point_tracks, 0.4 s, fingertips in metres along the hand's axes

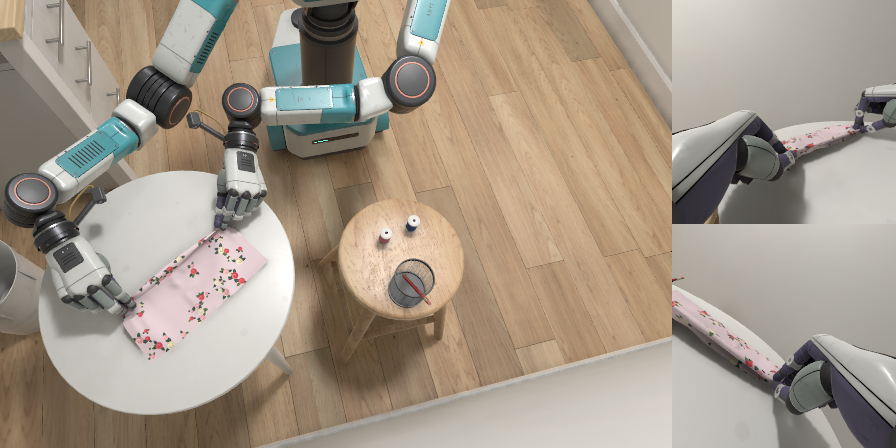R -361 136 741, 31 72 62, 54 40 -74, 0, tips 16 44 120, 24 55 121, 7 55 122, -8 29 64, -17 31 56. L -210 -4 806, -37 86 35, -47 -50 72, 0, tips 24 -51 120, 16 -57 121, 7 -34 71, -8 -28 64, -17 -31 56. Camera 1387, 3 -40 -92
0: (75.6, 254.7, 0.667)
1: (122.3, 299.4, 0.748)
2: (124.5, 305.6, 0.733)
3 thumb: (0.016, 0.044, 0.120)
4 index: (0.024, 0.055, 0.121)
5 middle: (0.007, 0.055, 0.122)
6 ring: (-0.008, 0.029, 0.064)
7 little: (-0.017, 0.031, 0.056)
10: (241.1, 161.9, 0.764)
11: (220.4, 218.0, 0.813)
12: (223.5, 223.4, 0.799)
13 thumb: (0.024, -0.051, 0.120)
14 index: (0.016, -0.057, 0.121)
15 middle: (0.007, -0.034, 0.071)
16 ring: (-0.008, -0.028, 0.064)
17 little: (-0.017, -0.031, 0.056)

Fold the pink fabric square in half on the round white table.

0: (72.2, 252.1, 0.670)
1: (119.1, 296.8, 0.751)
2: (121.3, 303.1, 0.736)
3 thumb: (0.016, 0.052, 0.117)
4 index: (0.023, 0.051, 0.120)
5 middle: (0.006, 0.051, 0.120)
6 ring: (-0.008, 0.028, 0.063)
7 little: (-0.016, 0.030, 0.058)
10: (240.2, 161.4, 0.765)
11: (219.5, 217.5, 0.814)
12: (222.5, 222.8, 0.800)
13 thumb: (0.020, -0.077, 0.103)
14 index: (0.022, -0.027, 0.107)
15 middle: (0.007, -0.033, 0.070)
16 ring: (-0.008, -0.029, 0.063)
17 little: (-0.017, -0.030, 0.058)
